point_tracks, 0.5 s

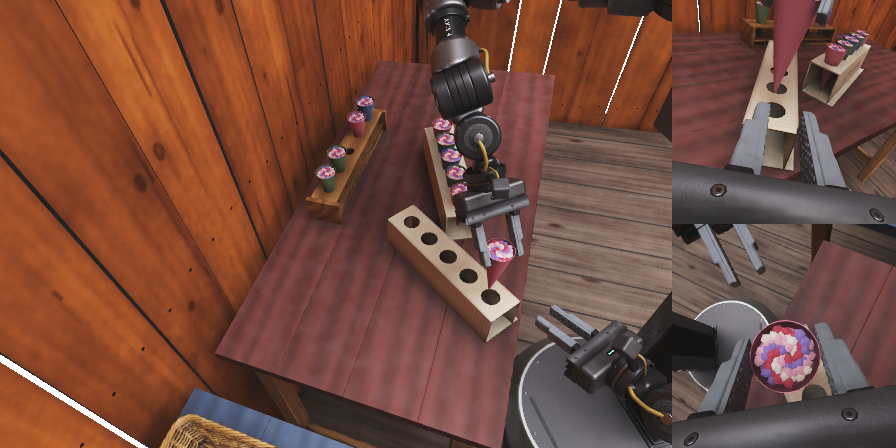R 286 51 791, 27 94 22, -95 30 -10, 50. L 362 160 772, -50 -45 74, 84 -46 28, 24. Base. Camera 899, -12 -65 -75
0: (486.3, 186.2, 0.765)
1: (518.5, 246.3, 0.795)
2: (481.5, 258.7, 0.787)
10: (617.1, 366.4, 0.682)
11: (558.5, 311.0, 0.778)
12: (539.9, 324.8, 0.765)
base: (0.000, 0.000, 0.000)

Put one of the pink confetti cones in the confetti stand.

0: (484.4, 201.5, 0.789)
1: (515.3, 259.4, 0.819)
2: (480.1, 271.2, 0.812)
10: (617.1, 366.5, 0.682)
11: (558.5, 311.1, 0.778)
12: (539.9, 324.8, 0.765)
